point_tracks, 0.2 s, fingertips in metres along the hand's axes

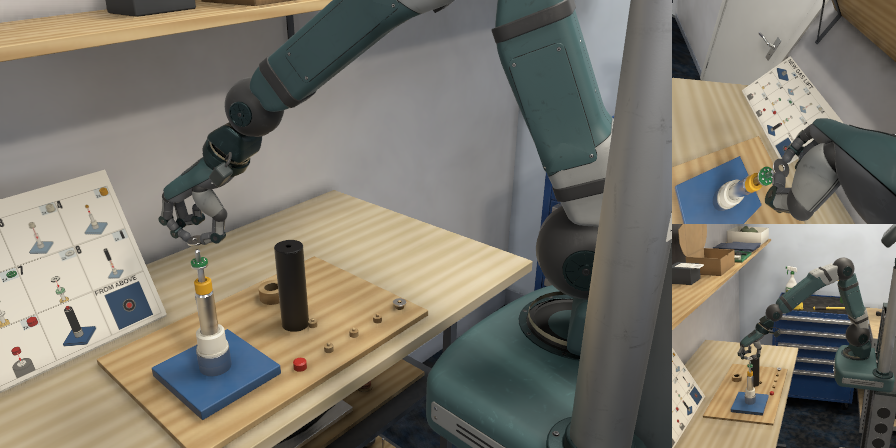R -206 29 934, 5 90 43, -92 -12 36, 9, tips 18 29 107, 18 63 108, 6 44 65. Base. Camera 665, -5 -90 -43
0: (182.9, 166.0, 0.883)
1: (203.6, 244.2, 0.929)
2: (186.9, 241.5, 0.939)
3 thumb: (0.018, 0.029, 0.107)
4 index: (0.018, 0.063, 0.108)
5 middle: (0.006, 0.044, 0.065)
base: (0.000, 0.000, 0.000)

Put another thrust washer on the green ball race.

0: (187.1, 166.7, 0.889)
1: (201.8, 245.8, 0.931)
2: (190.9, 243.5, 0.940)
3 thumb: (0.018, 0.032, 0.105)
4 index: (0.019, 0.057, 0.106)
